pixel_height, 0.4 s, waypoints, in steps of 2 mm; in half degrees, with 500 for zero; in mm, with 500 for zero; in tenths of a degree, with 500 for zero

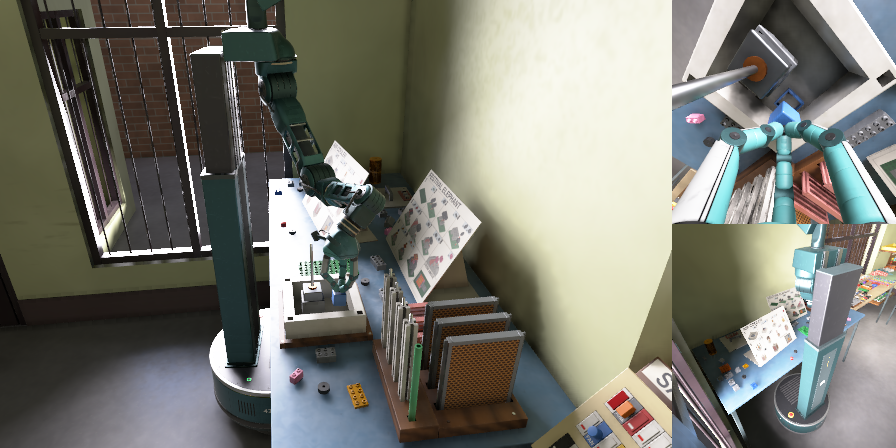R 8 689 1016, -4 99 -13, 93 8 35, 2, tips 0 -10 151, 9 5 152, -7 4 152. Base. Camera 1565, 0 44 90, 100 1 0

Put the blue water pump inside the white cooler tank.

R340287435500500500498t501515491i487485489m513488490 B500500500
